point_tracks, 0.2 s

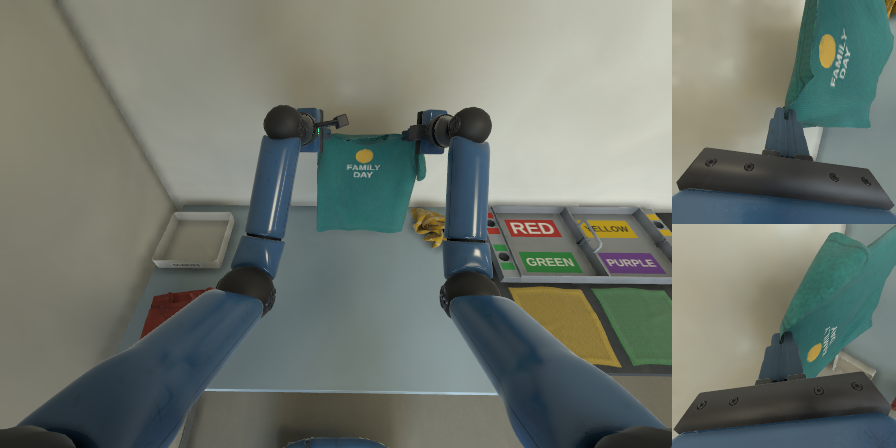R 188 -228 795, -30 -20 93, -1 98 21, 3. L -30 -233 795, 31 -20 93, -1 98 21, 3. Base. Head 0 50. Camera 963, 0 -64 -77
0: (435.9, 131.2, 0.683)
1: (407.9, 130.3, 0.793)
2: (407.4, 139.5, 0.797)
10: (305.1, 129.4, 0.683)
11: (323.5, 137.8, 0.797)
12: (323.6, 128.6, 0.792)
base: (0.000, 0.000, 0.000)
head: (0.000, 0.871)

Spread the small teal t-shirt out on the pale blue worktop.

0: (436.2, 130.2, 0.682)
1: (408.1, 128.9, 0.791)
2: (407.6, 139.3, 0.796)
10: (305.0, 129.7, 0.684)
11: (323.6, 138.9, 0.798)
12: (323.5, 128.5, 0.793)
head: (0.000, 0.873)
